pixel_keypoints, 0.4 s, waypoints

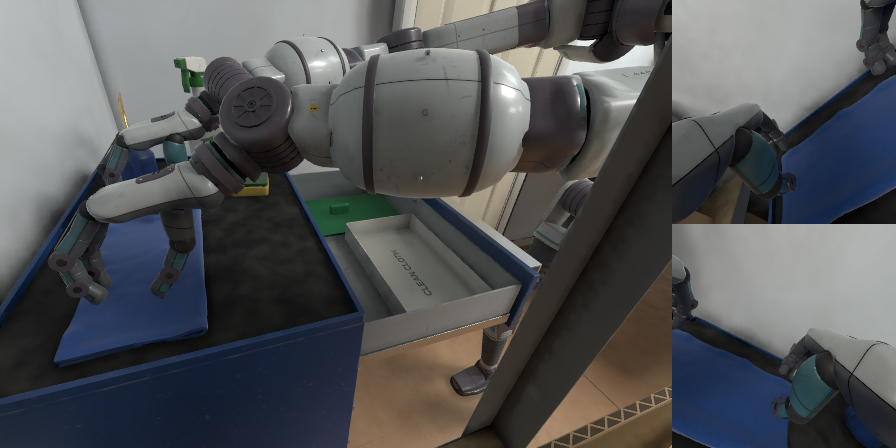R -341 -47 568, -28 91 29, -88 -13 -46, 43, tips 21 26 153, 30 88 155, 6 89 154. L -250 71 390, -29 91 29, 88 13 46, 41, tips 21 -27 153, 30 -88 154, 6 -88 154. Base. Camera 507, 5 -85 -53

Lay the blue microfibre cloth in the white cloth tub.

R336371513360467537325468549t500502500i500500500m500500500 L338458542369580565322589583t500499500i500500500m500500500 B500500500
